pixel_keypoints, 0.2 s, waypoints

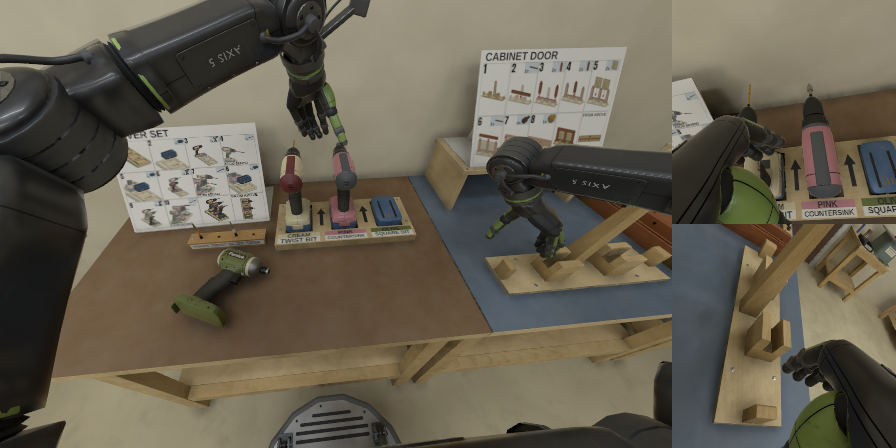R 421 37 539, -1 70 71, 95 22 -21, 89, tips 15 -5 124, 21 99 126, 4 98 125, -13 99 122, -27 97 106. L -9 -189 485, 37 70 61, 40 48 -78, 94, tips 15 8 124, 21 -102 126, 4 -101 125, -12 -101 122, -27 -99 105. Base. Camera 540, 0 -70 -71

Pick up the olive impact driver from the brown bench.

R710462498653514498701529500t500500500i500500500m500500500r500500500l500502499 L468272500506373494484359505t500501500i500500500m500500500l500498499 B500528500
